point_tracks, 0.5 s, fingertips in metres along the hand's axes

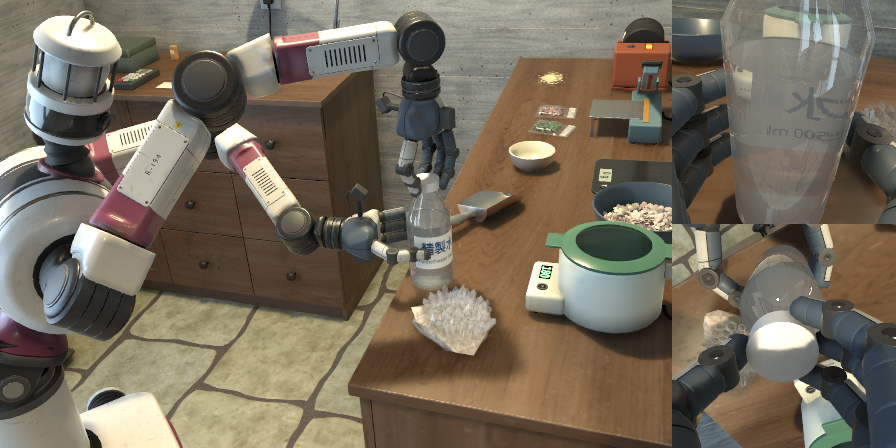R 148 -72 1181, 11 87 47, 67 -42 61, 37, tips 0 -29 144, 23 13 146, 0 26 146, -23 13 146. L 156 28 1239, 95 6 -29, -29 49 -83, 65, tips 0 45 145, 23 -38 146, 0 -38 146, -23 -38 146. Camera 719, -10 -87 -48
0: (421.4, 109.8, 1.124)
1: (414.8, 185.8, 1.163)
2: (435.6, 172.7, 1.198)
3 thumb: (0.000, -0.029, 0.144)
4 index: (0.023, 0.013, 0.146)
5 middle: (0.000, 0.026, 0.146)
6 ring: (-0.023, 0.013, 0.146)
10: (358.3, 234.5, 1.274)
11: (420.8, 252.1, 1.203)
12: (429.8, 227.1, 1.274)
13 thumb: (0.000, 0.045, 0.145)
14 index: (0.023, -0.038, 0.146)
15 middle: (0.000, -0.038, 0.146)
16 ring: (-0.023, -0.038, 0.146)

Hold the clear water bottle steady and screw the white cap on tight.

0: (421.8, 109.9, 1.124)
1: (413.4, 182.1, 1.176)
2: (437.3, 176.5, 1.185)
3 thumb: (0.000, -0.006, 0.136)
4 index: (0.023, 0.002, 0.141)
5 middle: (0.000, 0.012, 0.142)
6 ring: (-0.023, 0.003, 0.142)
10: (358.3, 234.5, 1.274)
11: (421.7, 249.8, 1.210)
12: (429.0, 229.3, 1.267)
13 thumb: (0.000, 0.019, 0.141)
14 index: (0.023, -0.025, 0.144)
15 middle: (0.000, -0.025, 0.144)
16 ring: (-0.023, -0.024, 0.144)
